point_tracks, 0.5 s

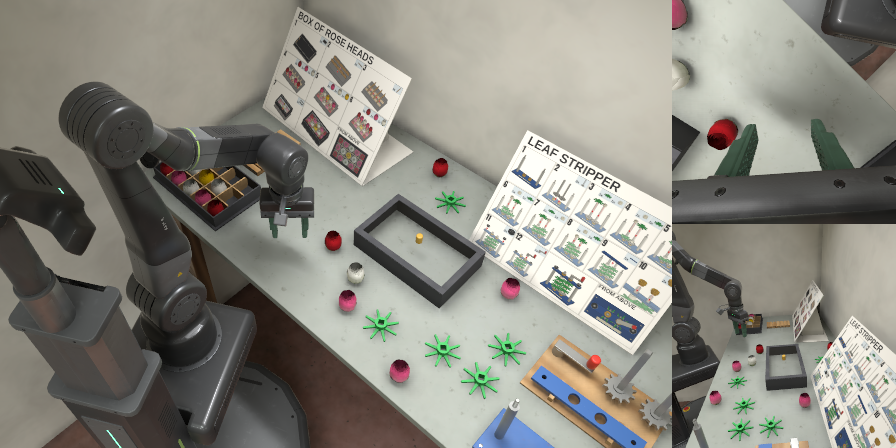R -102 16 1351, -1 63 77, -100 1 -1, 54. Base. Camera 1151, 0 -64 -77
0: (285.9, 194.0, 1.258)
1: (305.7, 230.3, 1.351)
2: (272.1, 230.5, 1.350)
base: (0.000, 0.000, 0.000)

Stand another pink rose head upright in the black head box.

0: (334.0, 232.8, 1.195)
1: (351.9, 268.4, 1.287)
2: (316.7, 268.8, 1.287)
